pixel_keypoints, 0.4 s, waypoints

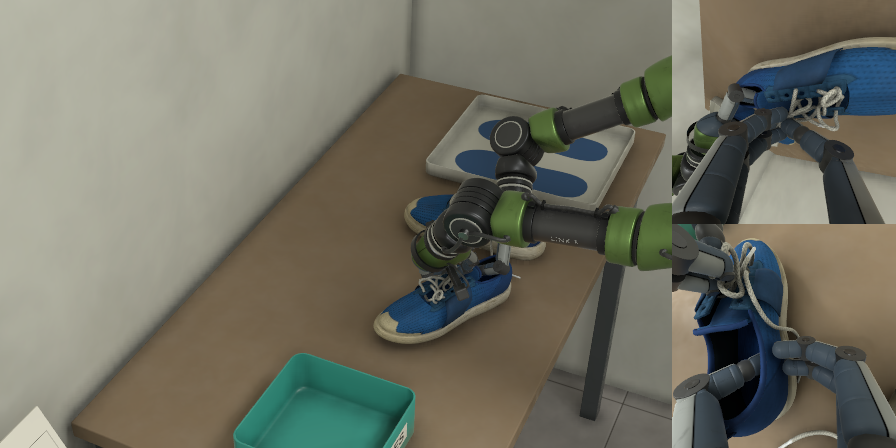R 215 80 1872, -55 81 18, -47 -48 74, 1, tips 0 -17 128, 12 -2 125, -12 5 128. L 185 67 1783, 25 26 93, -92 37 15, 0, tips 0 5 145, 12 -5 147, -12 -2 146. Base. Camera 1213, -1 -81 -59

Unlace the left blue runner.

R671493502629582504624573501t500517489i500497499m500490495 L600529501608559501619552501t500473483i500523486m500520489 B500500500
